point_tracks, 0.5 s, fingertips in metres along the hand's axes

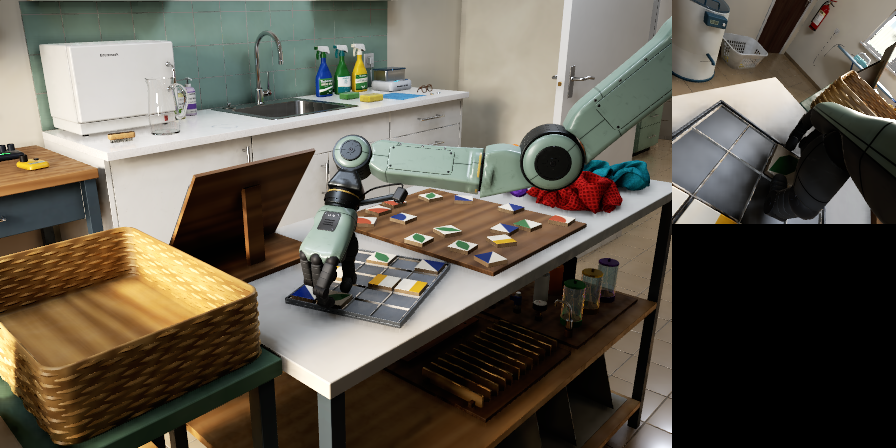R 0 135 1076, 2 95 32, -45 30 -84, 26, tips 22 25 130, 23 86 131, 8 54 76, -14 51 67. Base. Camera 488, -2 -95 -32
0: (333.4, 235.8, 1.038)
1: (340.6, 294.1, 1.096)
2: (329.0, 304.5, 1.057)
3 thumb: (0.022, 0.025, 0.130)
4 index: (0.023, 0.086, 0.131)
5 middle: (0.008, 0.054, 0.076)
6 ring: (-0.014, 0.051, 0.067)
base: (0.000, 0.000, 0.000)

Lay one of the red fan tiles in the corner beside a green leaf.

0: (333.2, 227.4, 1.034)
1: (341.1, 285.8, 1.094)
2: (328.1, 297.0, 1.051)
3 thumb: (0.021, 0.021, 0.132)
4 index: (0.022, 0.091, 0.132)
5 middle: (0.008, 0.053, 0.083)
6 ring: (-0.014, 0.049, 0.073)
